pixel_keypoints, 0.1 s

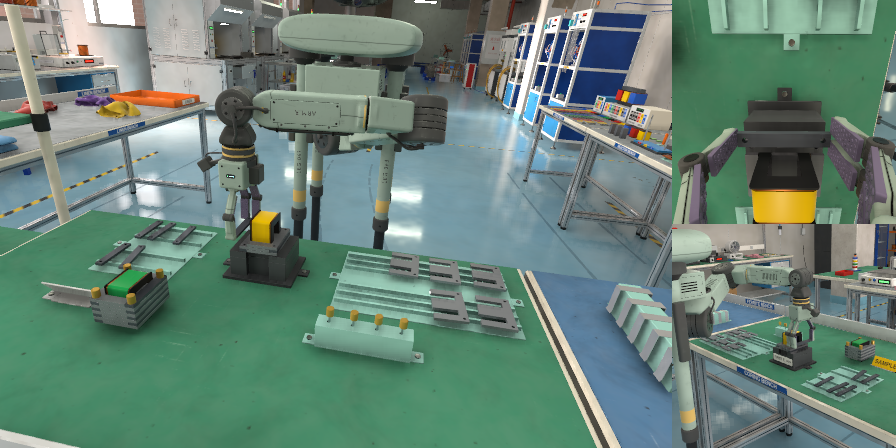R -202 1 850, -7 91 42, 18 -40 90, 95. Base. Camera 466, 6 -91 -42

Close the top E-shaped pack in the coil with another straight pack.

R408424500401519506419489495
